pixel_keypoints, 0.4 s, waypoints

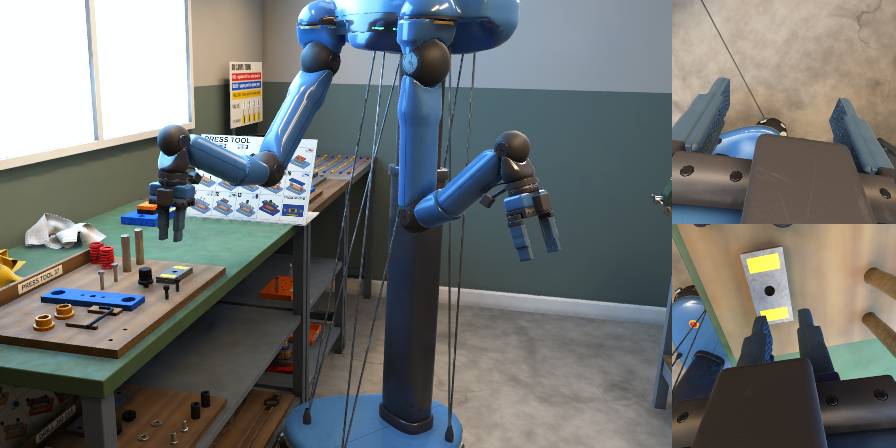R -391 27 1528, -8 98 18, -97 -12 21, 26. L 428 56 1358, 25 97 -6, -75 15 -64, 94. Base. Camera 1376, 2 -97 -24

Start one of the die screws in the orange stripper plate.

R338463440349542446330540447 L686456500 B500500500
